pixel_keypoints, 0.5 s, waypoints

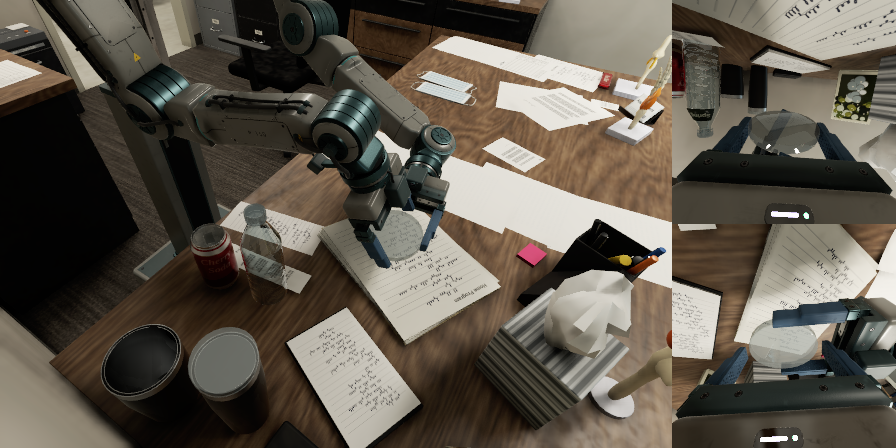R 96 12 582, 40 64 66, 42 -77 49, 107. L 97 13 591, -43 76 -49, 90 32 -29, 91. Camera 566, 2 -70 -72

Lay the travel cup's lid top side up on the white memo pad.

R533431499548543515566479485 L580434499596530494522492504
